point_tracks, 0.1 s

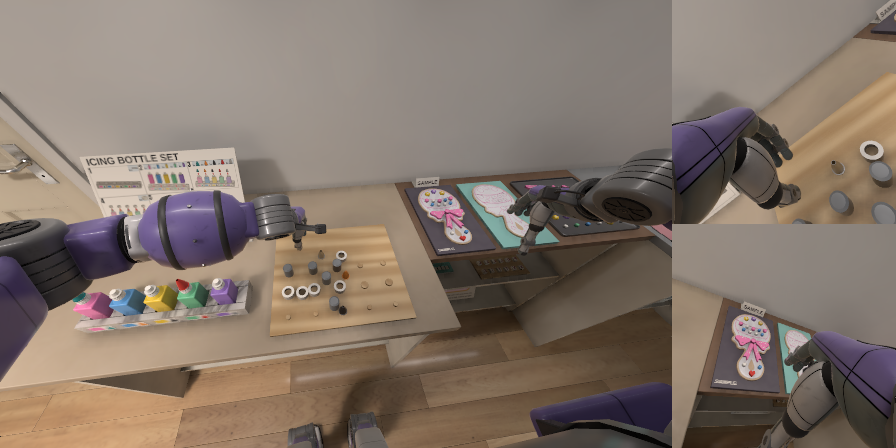R 394 9 482, 0 66 75, 34 -70 62, 96, tips 15 -12 123, 21 106 124, 4 106 125, -13 107 122. L -97 40 604, 0 66 75, 3 75 -66, 31, tips 15 -24 125, 24 -70 125, 6 -70 125, -10 -40 66. Base. Camera 1430, 0 -66 -75
0: (560.0, 182.7, 0.393)
1: (523.0, 248.0, 0.446)
2: (513.8, 209.3, 0.518)
3: (0.015, -0.012, 0.123)
4: (0.021, 0.106, 0.124)
5: (0.004, 0.106, 0.125)
6: (-0.013, 0.107, 0.122)
10: (292.6, 205.7, 0.515)
11: (298.2, 245.5, 0.587)
12: (299.6, 230.6, 0.621)
13: (0.015, -0.024, 0.125)
14: (0.024, -0.070, 0.125)
15: (0.006, -0.070, 0.125)
16: (-0.010, -0.040, 0.066)
base: (0.000, 0.000, 0.000)

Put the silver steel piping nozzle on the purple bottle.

0: (559.8, 182.9, 0.393)
1: (522.9, 248.1, 0.446)
2: (513.6, 209.5, 0.519)
10: (311.3, 210.3, 0.551)
11: (314.7, 247.3, 0.624)
12: (314.7, 233.0, 0.658)
